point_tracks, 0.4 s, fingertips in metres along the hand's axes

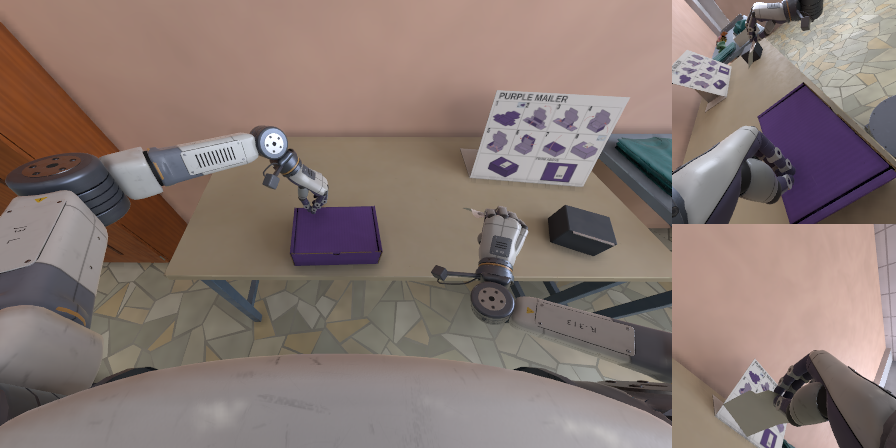R 382 -16 558, 44 -39 80, 3 -89 -45, 0, tips 16 42 123, 21 54 125, 4 51 125, -12 47 121, -27 50 110. L -68 -45 653, -10 63 77, -99 -5 -9, 0, tips 14 -39 124, 21 -49 125, 4 -49 125, -12 -51 121, -28 -53 110. Base. Head 0 54. Camera 1401, 0 -58 -81
0: (494.5, 238.3, 0.461)
1: (487.0, 220.2, 0.562)
2: (489.7, 213.0, 0.553)
3 thumb: (0.016, 0.042, 0.123)
4 index: (0.021, 0.054, 0.125)
5 middle: (0.004, 0.051, 0.125)
6 ring: (-0.012, 0.047, 0.121)
7 little: (-0.027, 0.050, 0.110)
10: (312.7, 175.2, 0.560)
11: (308.2, 207.5, 0.652)
12: (315.1, 207.9, 0.654)
13 thumb: (0.014, -0.039, 0.124)
14 index: (0.021, -0.049, 0.125)
15 middle: (0.004, -0.049, 0.125)
16 ring: (-0.012, -0.051, 0.121)
17 little: (-0.028, -0.053, 0.110)
base: (0.000, 0.000, 0.000)
head: (0.000, 0.948)

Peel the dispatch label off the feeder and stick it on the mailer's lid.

0: (446.9, 237.7, 0.461)
1: (444.6, 218.5, 0.565)
2: (446.1, 211.2, 0.556)
3 thumb: (0.017, 0.048, 0.121)
4 index: (0.021, 0.048, 0.123)
5 middle: (0.004, 0.047, 0.123)
10: (312.7, 175.2, 0.560)
11: (308.2, 207.6, 0.652)
12: (315.1, 207.9, 0.654)
13 thumb: (0.015, -0.043, 0.123)
14 index: (0.022, -0.050, 0.125)
15 middle: (0.004, -0.050, 0.125)
head: (-0.003, 0.947)
